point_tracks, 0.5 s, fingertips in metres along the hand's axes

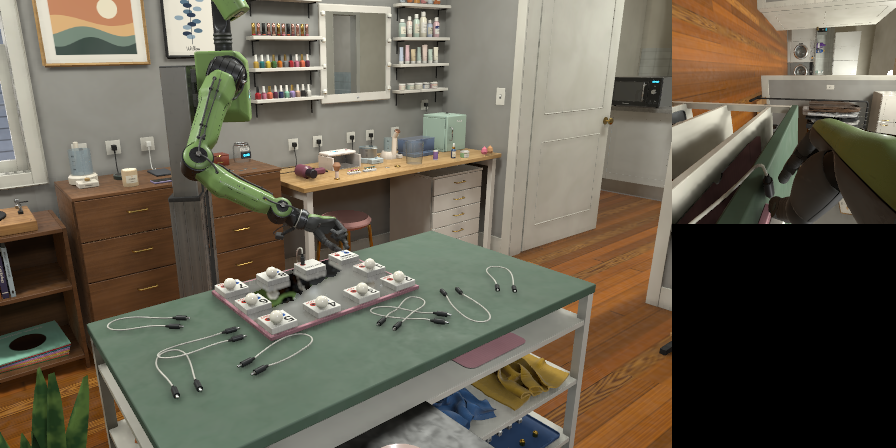R 19 72 1645, 66 69 -30, 65 -31 69, 8, tips 15 30 124, 16 63 125, 7 44 74, -10 40 65. Base. Camera 1415, -2 -96 -29
0: (316.0, 219.6, 1.681)
1: (338.2, 248.0, 1.635)
2: (344.1, 244.8, 1.654)
3 thumb: (0.015, 0.030, 0.124)
4 index: (0.016, 0.063, 0.125)
5 middle: (0.007, 0.044, 0.074)
6 ring: (-0.010, 0.040, 0.065)
base: (0.000, 0.000, 0.000)

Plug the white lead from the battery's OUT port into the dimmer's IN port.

0: (316.4, 224.6, 1.688)
1: (339.4, 252.3, 1.643)
2: (343.6, 250.1, 1.657)
3 thumb: (0.015, 0.038, 0.122)
4 index: (0.016, 0.054, 0.123)
5 middle: (0.006, 0.044, 0.071)
6 ring: (-0.010, 0.040, 0.063)
